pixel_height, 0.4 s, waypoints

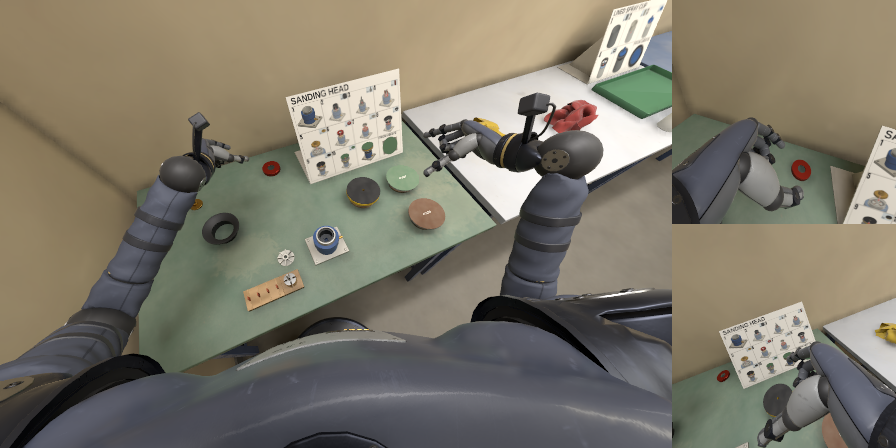R 207 358 384, -76 64 14, 18 0 98, 72, tips 15 -12 123, 15 105 124, 6 44 74, -10 40 66, -22 39 60. L -282 449 478, 45 66 60, 80 0 -60, 40, tips 15 -9 124, 15 -84 125, 6 -43 74, -10 -40 66, -21 -39 60. Base. Camera 690, 0 87 49, 100 0 0

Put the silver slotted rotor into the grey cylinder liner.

R358153307501468501499t500500500i500500500m500500500r500500500l500500500 L234152242500500500499t499500500i500500500m500500500r500500500l500500500 B500500500
